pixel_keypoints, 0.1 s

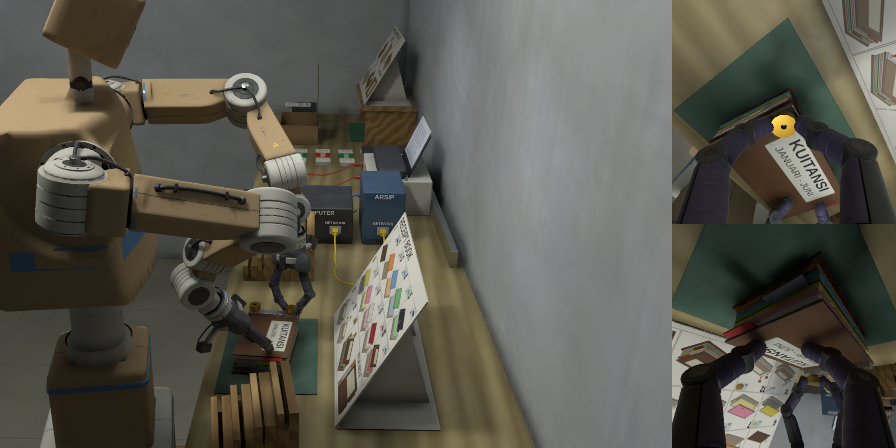R -154 239 1522, 44 55 71, -70 -29 65, 32, tips 0 -25 146, 0 24 147. L -97 179 1643, -3 93 38, 86 22 -47, 17, tips 0 17 146, 0 -17 145. Base. Camera 859, 2 -93 -37

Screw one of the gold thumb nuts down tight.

R391636502433686499413668504t500497502i500507502 L455545500458623500453618500t500483493i500524489 B500500500
